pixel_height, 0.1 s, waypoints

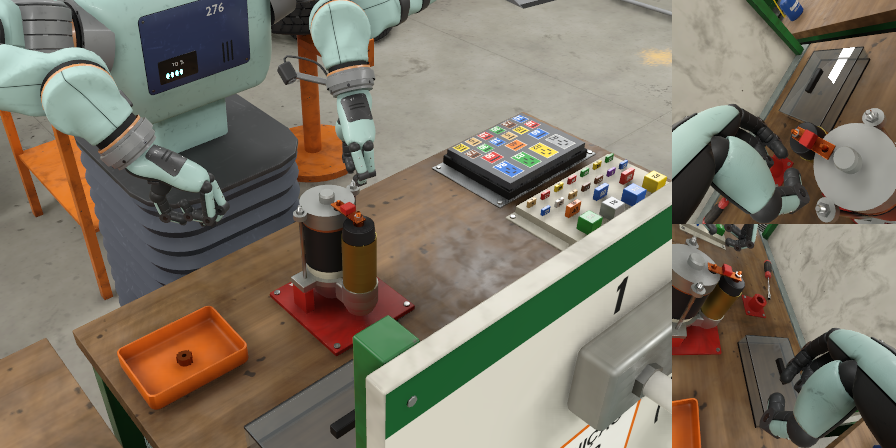R -186 543 727, 0 100 0, 98 0 -20, 6, tips 14 26 91, 15 52 91, 5 37 62. L 7 581 879, 0 100 0, -30 0 95, 6, tips 15 -26 91, 15 -53 92, 5 -37 63. Base. Camera 795, -2 60 80, 100 3 0

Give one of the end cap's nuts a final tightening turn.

R192225253500501500501t500500500i500500500m500500499 L354176214500475500499t500500500i501500501m500500500 B500500500
